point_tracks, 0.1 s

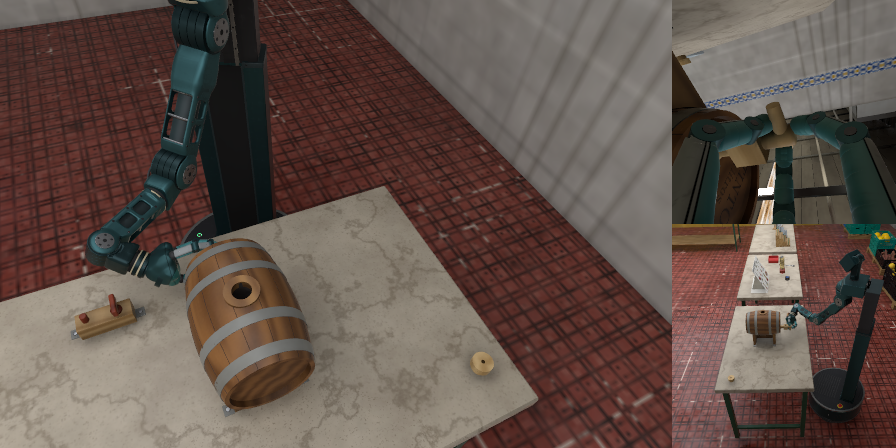R -275 63 1079, 94 -25 24, -22 -97 -13, 21, tips 0 -20 150, 14 8 149, -17 10 149. Base. Camera 1015, 6 -64 -76
0: (163.2, 264.2, 1.050)
1: (218.6, 258.7, 1.082)
2: (214.2, 241.9, 1.076)
3: (0.000, -0.020, 0.150)
4: (0.014, 0.008, 0.149)
5: (-0.017, 0.010, 0.149)
base: (0.000, 0.000, 0.000)

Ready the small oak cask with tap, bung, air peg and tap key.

0: (163.5, 266.2, 1.046)
1: (218.4, 257.6, 1.077)
2: (215.5, 246.7, 1.074)
3: (0.001, 0.009, 0.132)
4: (-0.019, -0.015, 0.121)
5: (0.017, -0.003, 0.124)
